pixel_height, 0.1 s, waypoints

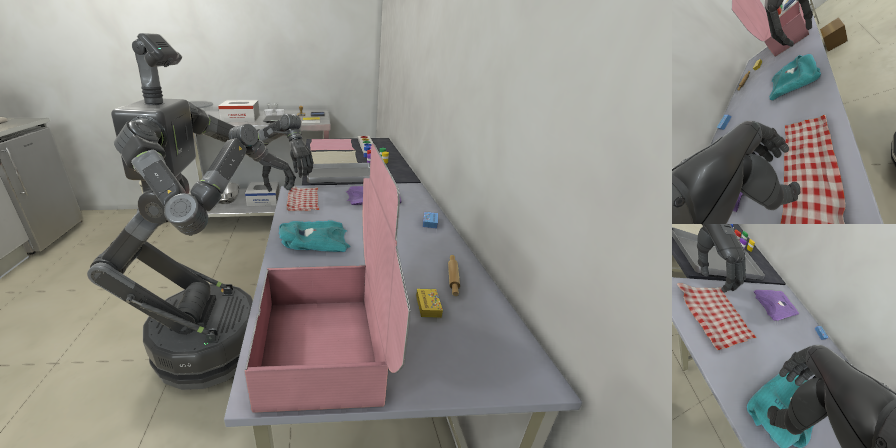R -208 463 1183, 0 100 1, 89 0 46, 46, tips 15 16 124, 21 77 125, 4 77 125, -12 78 121, -28 79 109. L -166 517 1494, 0 100 0, -46 -1 89, 46, tips 15 -16 124, 21 -78 126, 4 -77 125, -13 -78 122, -28 -80 109. Base. Camera 635, 0 46 89, 100 0 0

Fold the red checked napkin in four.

R277186173501500501501t500500500m500501499r500500500l500500500 L298171119500500500501t500501500m500500500r500500500l500499501 B500499500
